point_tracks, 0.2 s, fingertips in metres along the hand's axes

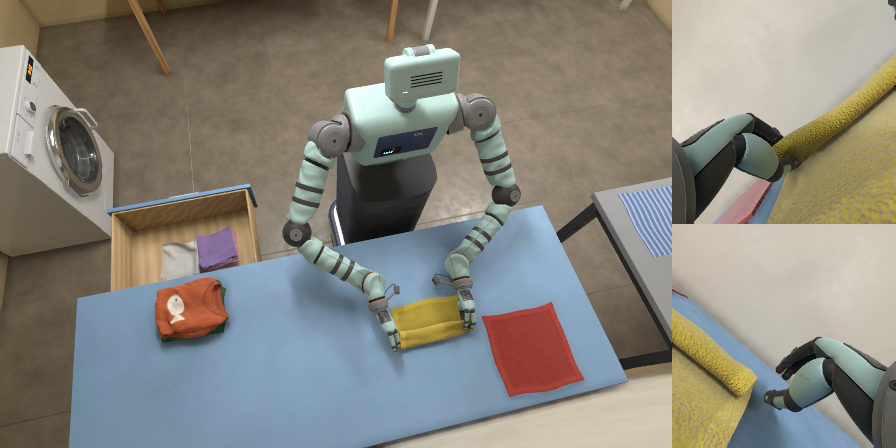R 184 377 1270, 25 89 39, 16 36 -92, 26, tips 12 20 105, 18 58 105, 4 58 105. L 422 329 1313, 7 96 29, -15 -27 95, 1, tips 14 -33 103, 18 -47 106, 3 -46 104. Base. Camera 2147, 0 -43 -90
0: (385.7, 312.1, 1.224)
1: (391.4, 338.2, 1.291)
2: (395.6, 347.3, 1.249)
3 thumb: (0.012, 0.020, 0.105)
4 index: (0.018, 0.058, 0.105)
5 middle: (0.004, 0.058, 0.105)
10: (465.5, 290.5, 1.278)
11: (463.2, 322.3, 1.323)
12: (466.1, 325.6, 1.303)
13 thumb: (0.014, -0.033, 0.103)
14 index: (0.018, -0.047, 0.106)
15 middle: (0.003, -0.046, 0.104)
base: (0.000, 0.000, 0.000)

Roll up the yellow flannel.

0: (386.3, 313.4, 1.201)
1: (391.2, 335.4, 1.282)
2: (396.0, 346.8, 1.239)
3 thumb: (0.013, 0.018, 0.105)
4 index: (0.018, 0.060, 0.105)
5 middle: (0.004, 0.061, 0.105)
10: (465.5, 290.6, 1.278)
11: (463.3, 322.5, 1.323)
12: (466.1, 325.6, 1.304)
13 thumb: (0.014, -0.044, 0.098)
14 index: (0.017, -0.036, 0.101)
15 middle: (0.004, -0.042, 0.102)
